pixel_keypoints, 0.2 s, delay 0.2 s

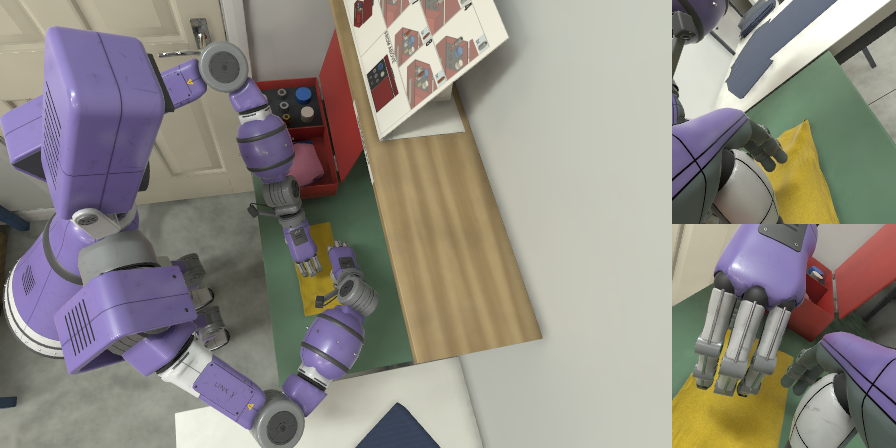R -4 118 1087, -13 30 94, -12 -95 29, 75, tips 15 2 124, 21 91 125, 4 92 125, -13 92 122. L -91 91 1086, 4 37 93, -39 -85 36, 75, tips 15 -2 124, 21 -91 125, 4 -91 126, -13 -92 122. Base. Camera 1113, 11 -35 -93

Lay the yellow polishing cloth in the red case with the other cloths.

R499538523498584518491530522t500500500i500500500m500500500r500500500 L464542512466534512474587511t500500500i500500500m500499500r500500500 B500500500
